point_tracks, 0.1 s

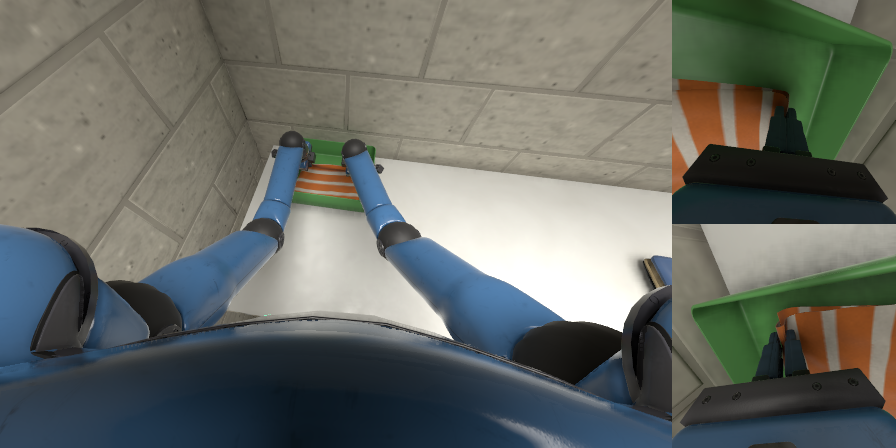R 76 -215 927, 10 1 100, -18 98 1, 10. L -112 -244 942, 10 1 100, 18 -98 -1, 4. Base. Head 5 62. Camera 759, 0 -47 -88
0: (353.8, 160.3, 0.808)
1: (354.9, 164.9, 0.927)
2: (353.5, 172.4, 0.927)
10: (299.8, 153.0, 0.822)
11: (307.7, 159.1, 0.942)
12: (306.6, 165.0, 0.942)
base: (0.000, 0.000, 0.000)
head: (0.086, 1.082)

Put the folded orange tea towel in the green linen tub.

0: (353.6, 160.3, 0.814)
1: (354.7, 165.4, 0.933)
2: (353.5, 171.8, 0.933)
10: (300.2, 153.5, 0.829)
11: (308.0, 160.0, 0.948)
12: (307.1, 164.9, 0.948)
